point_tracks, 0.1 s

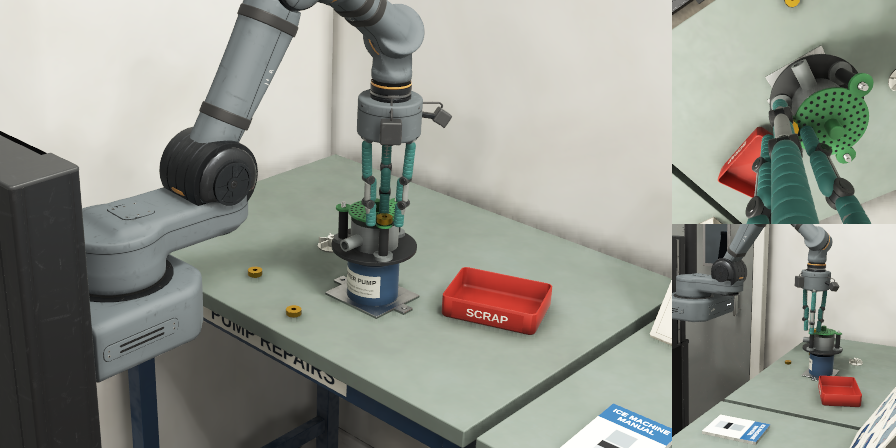R 78 -16 1801, -3 91 42, -86 -23 45, 36. Base. Camera 912, 2 -91 -42
0: (387.2, 143.2, 1.751)
1: (399.1, 217.2, 1.789)
2: (368.6, 209.3, 1.814)
base: (0.000, 0.000, 0.000)

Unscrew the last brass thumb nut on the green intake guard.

0: (387.2, 143.2, 1.751)
1: (393.5, 215.8, 1.793)
2: (374.0, 210.8, 1.809)
